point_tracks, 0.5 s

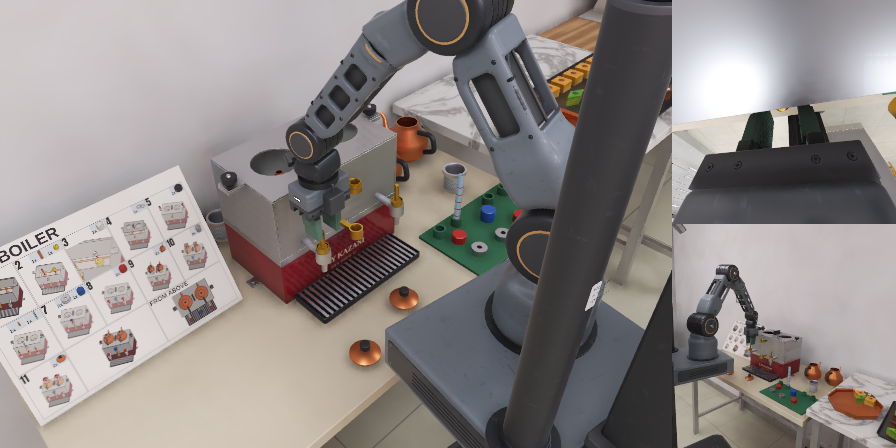R -24 3 1049, 5 77 63, 74 -45 49, 31. Base. Camera 1604, -5 -77 -63
0: (316.7, 169.6, 0.973)
1: (310.7, 231.2, 1.037)
2: (332.0, 218.4, 1.062)
base: (0.000, 0.000, 0.000)

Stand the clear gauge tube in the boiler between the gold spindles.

0: (382.1, 150.8, 0.980)
1: (369.8, 211.6, 1.047)
2: (393.7, 202.4, 1.064)
